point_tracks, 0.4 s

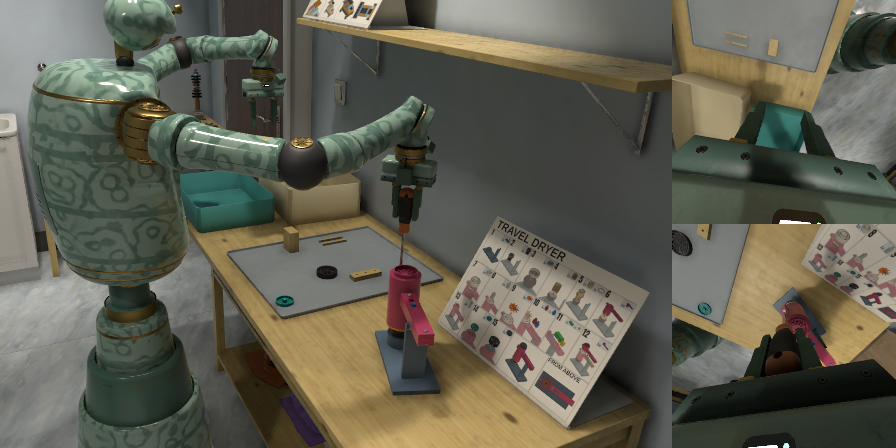R 152 -24 1338, -3 93 38, 93 16 -32, 32. L -211 -298 1778, -3 93 37, -89 14 -43, 50. Base. Camera 792, 3 -93 -38
0: (408.9, 159.1, 1.293)
1: (393.1, 210.2, 1.347)
2: (416.3, 214.0, 1.330)
10: (261.9, 78.5, 1.734)
11: (251.1, 121.4, 1.763)
12: (273.8, 119.6, 1.793)
base: (0.000, 0.000, 0.000)

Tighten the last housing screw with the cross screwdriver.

0: (407.1, 159.3, 1.292)
1: (395.2, 214.0, 1.326)
2: (410.2, 210.5, 1.349)
10: (261.9, 78.5, 1.734)
11: (251.0, 121.3, 1.763)
12: (273.8, 119.6, 1.794)
